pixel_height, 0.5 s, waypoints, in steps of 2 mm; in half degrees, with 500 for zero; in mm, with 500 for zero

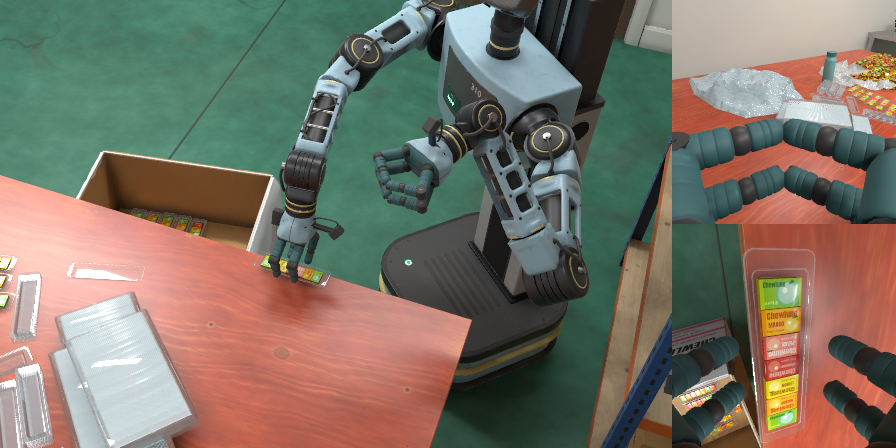R -74 1323 1042, -12 94 -32, -33 -34 -88, 57, tips 19 -37 119, 19 37 119, -19 37 119, -19 -37 119. L 82 986 927, -76 17 -62, -63 0 78, 0, tips 19 6 109, 19 -7 109, -19 -6 109, -19 7 108. Camera 2084, 1 75 66, 100 -1 0

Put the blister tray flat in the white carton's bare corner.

R292275370500500500499t500500500i500500500m500500500r500500500 L380195549500500500501t500499499i500502499m500501499r500499499
